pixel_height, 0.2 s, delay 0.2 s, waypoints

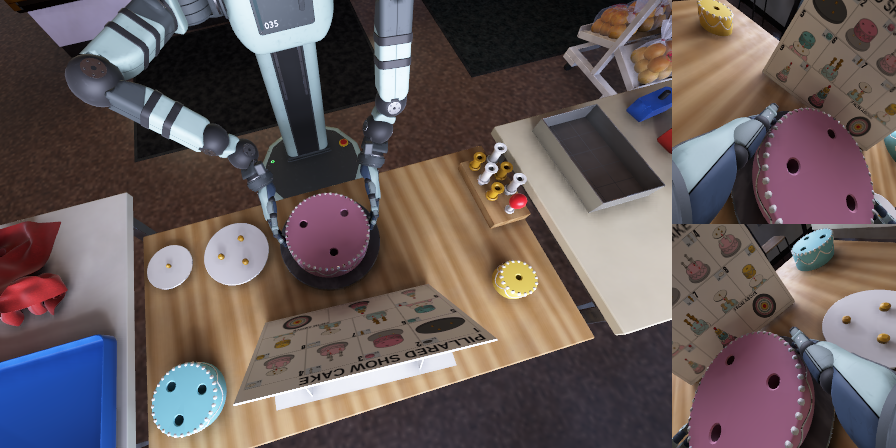R -131 699 322, 89 38 -24, -42 54 -73, 13, tips 46 87 63, 22 109 92, 5 117 97, -14 111 91. L 0 695 346, -76 36 -55, -64 -56 52, 14, tips 46 -87 63, 22 -109 92, 4 -117 96, -13 -111 92. Base. Camera 799, -5 91 40, 100 5 0

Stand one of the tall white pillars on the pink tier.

R282207163501494494509t500500500i500509492m499512489r499510492 L368192161500503497509t501500500i501489490m499491493r498490491 B500500500
